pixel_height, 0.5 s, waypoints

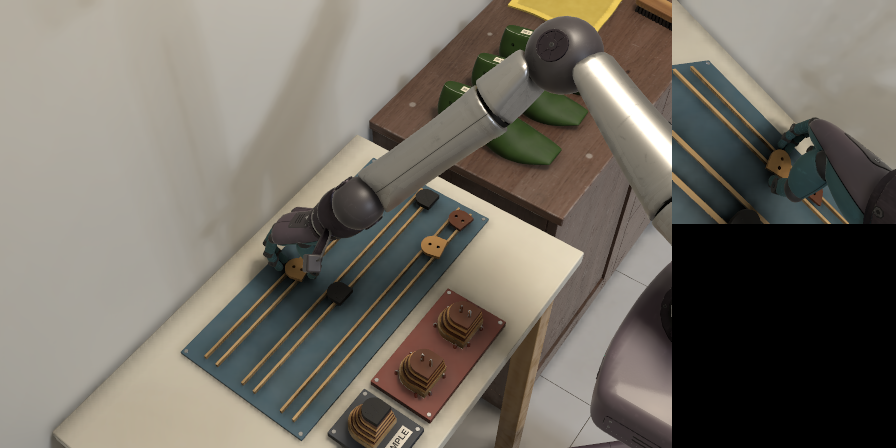R -140 1194 859, -1 100 1, -90 -2 44, 43, tips 15 18 124, 24 76 125, 7 76 125, -10 41 66, -21 39 59. Base. Camera 1211, -5 78 62, 100 6 0

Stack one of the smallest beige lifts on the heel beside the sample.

R296265021500500500491t500504500i500494500m499495500l500500500
